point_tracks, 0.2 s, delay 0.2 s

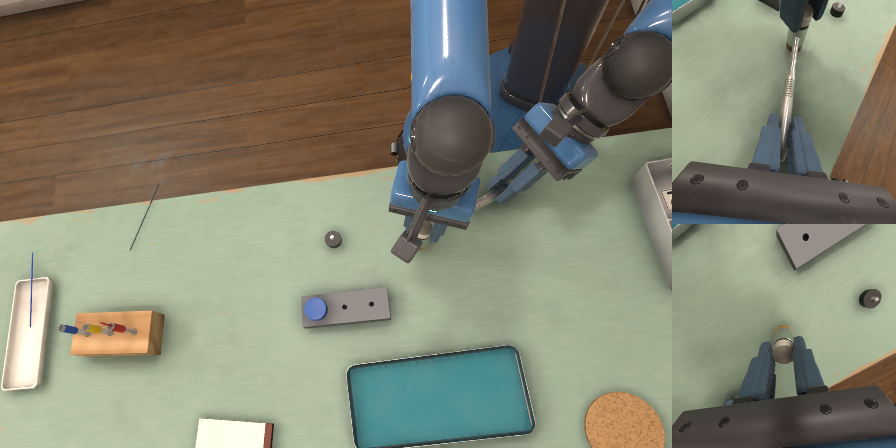R 119 4 685, 4 39 92, -96 -24 14, 24. L 239 -51 728, -51 60 62, -48 -79 37, 14. Camera 1572, -16 -32 -93
0: (435.2, 185.0, 0.575)
1: (438.9, 229.6, 0.682)
2: (406.9, 221.9, 0.689)
10: (567.6, 127.9, 0.654)
11: (494.4, 178.6, 0.734)
12: (508.6, 196.6, 0.722)

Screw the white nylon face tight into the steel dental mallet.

0: (435.0, 184.7, 0.576)
1: (430.0, 237.9, 0.678)
2: (415.9, 214.2, 0.693)
10: (567.4, 127.8, 0.654)
11: (497.3, 182.2, 0.732)
12: (505.7, 192.9, 0.724)
